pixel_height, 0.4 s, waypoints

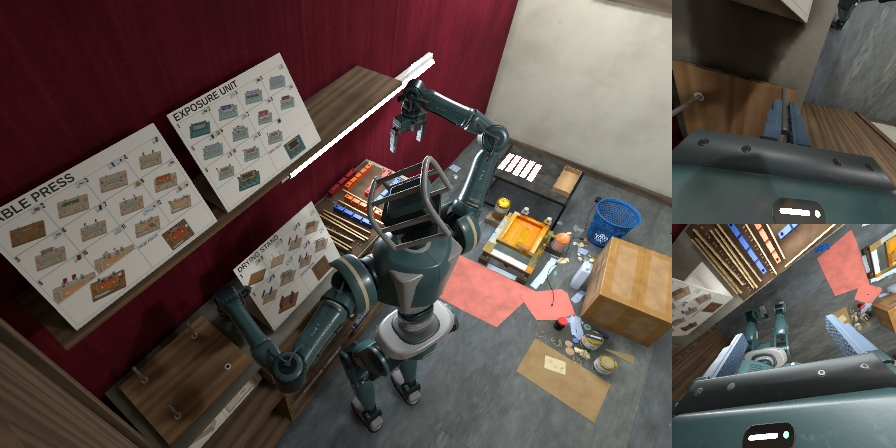R 245 932 1236, 0 100 0, 85 0 53, 110. L -333 1273 673, 1 100 1, 79 -1 -61, 9. Base. Camera 1430, -1 74 67, 100 1 0

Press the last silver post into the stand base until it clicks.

R406142498 L223351126499500501491 B500500500
